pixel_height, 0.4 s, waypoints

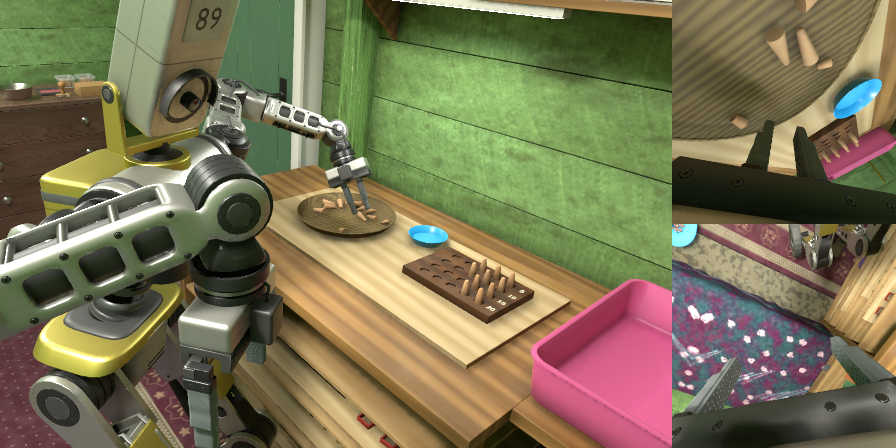R -79 382 399, 0 100 0, 23 0 97, 110. L 98 554 1256, 37 81 -46, 88 -46 -9, 25. Base. Camera 636, 3 43 90, 100 -6 0

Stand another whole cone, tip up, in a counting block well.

R234389253 L333196082489429538500
